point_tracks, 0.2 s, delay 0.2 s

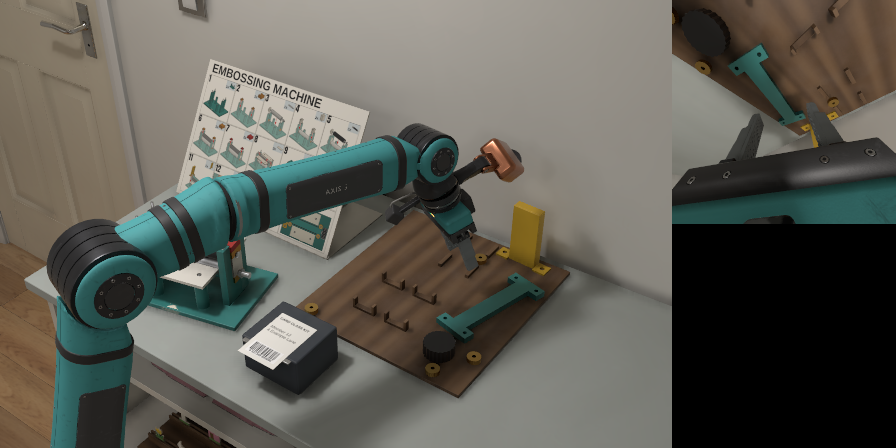R 219 50 1618, 34 73 60, -37 -48 79, 59. Base. Camera 1117, -3 -81 -58
0: (441.6, 200.5, 1.546)
1: (471.1, 263.0, 1.586)
2: (449.7, 240.1, 1.649)
base: (0.000, 0.000, 0.000)

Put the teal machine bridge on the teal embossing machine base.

0: (471.7, 249.4, 1.563)
1: (505.0, 299.7, 1.622)
2: (474.1, 277.7, 1.675)
